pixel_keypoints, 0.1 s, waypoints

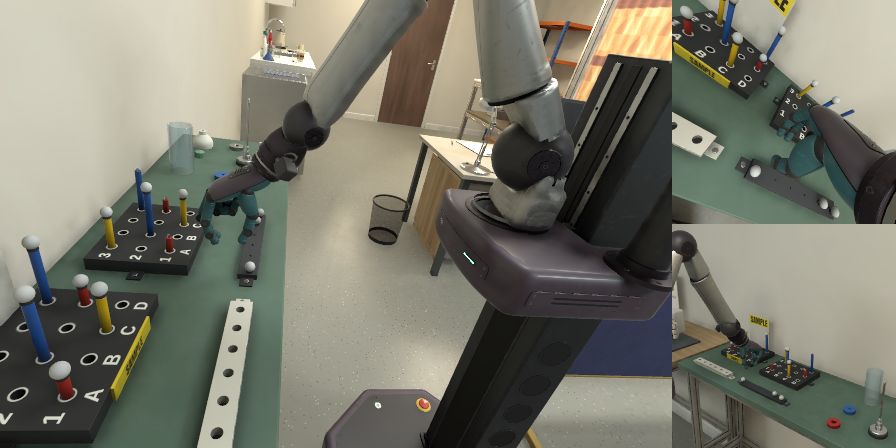R -189 21 641, -16 87 47, -98 -9 -17, 30, tips 15 24 124, 24 69 125, 6 69 125, -10 40 66, -22 39 59. Base. Camera 1283, 15 -87 -47

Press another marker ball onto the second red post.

R417454529429544527398541526t500500500i500501500m500500500r500500499l501501500 B501499499
